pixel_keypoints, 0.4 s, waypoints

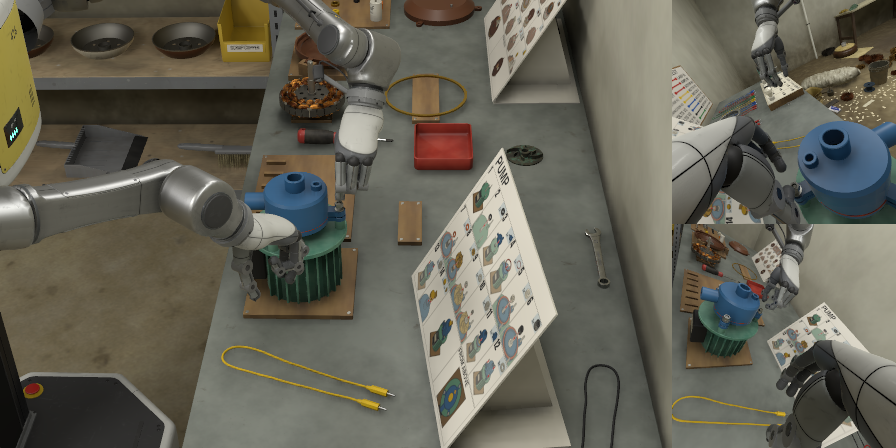R -97 83 1614, 5 81 59, 75 -42 52, 44, tips 14 21 134, 25 80 135, 6 81 135, -11 43 71. L 8 -54 1854, -15 82 55, 6 -55 84, 9, tips 17 -33 122, 18 -69 124, 7 -47 80, -11 -44 71. Base. Camera 1246, -4 -81 -59

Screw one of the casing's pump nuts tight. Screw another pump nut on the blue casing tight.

R426484500415599499451568501t500500500m500500500r500500499 L515356499504441500503457498t500500500i500500500m500500500r500500500 B500500500
